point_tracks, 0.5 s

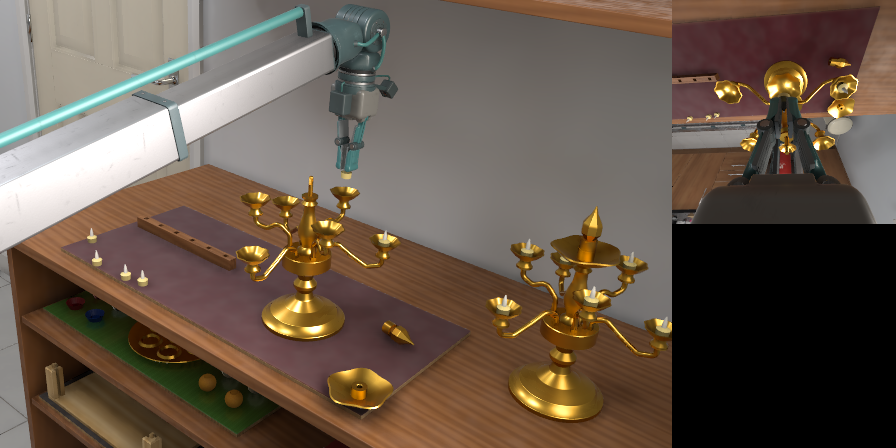R 20 -109 1309, -10 92 38, 76 32 -57, 6. Base. Camera 721, 7 -91 -41
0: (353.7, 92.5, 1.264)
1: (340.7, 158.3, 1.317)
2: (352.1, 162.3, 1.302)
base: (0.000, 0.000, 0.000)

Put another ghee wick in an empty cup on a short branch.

0: (352.8, 104.5, 1.272)
1: (339.9, 169.4, 1.325)
2: (351.8, 173.7, 1.310)
